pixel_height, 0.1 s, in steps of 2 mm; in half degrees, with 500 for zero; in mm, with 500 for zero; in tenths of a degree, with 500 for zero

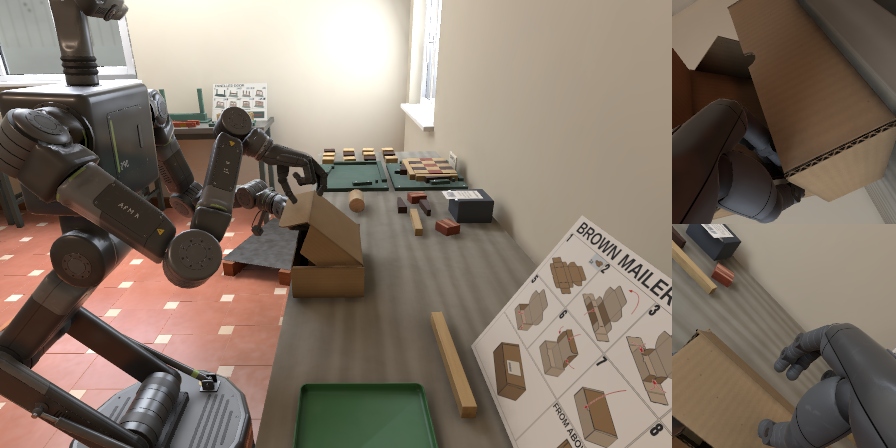R -76 320 943, 27 96 -3, 95 -26 16, 47, tips 15 16 125, 24 78 126, 7 78 125, -10 41 66, -21 39 59. L -44 433 1031, 97 21 7, -7 1 100, 0, tips 16 -30 125, 23 -44 124, 6 -46 122, -10 -43 55, -22 -42 51. Base. Camera 1304, -1 39 92, 100 2 0

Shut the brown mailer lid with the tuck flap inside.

R305193492500500500510t500495500i500504500m500504500r500500500l499500499 L322224433501500501502t501500499i501494501m500497500r500499500l500500500 B500500500
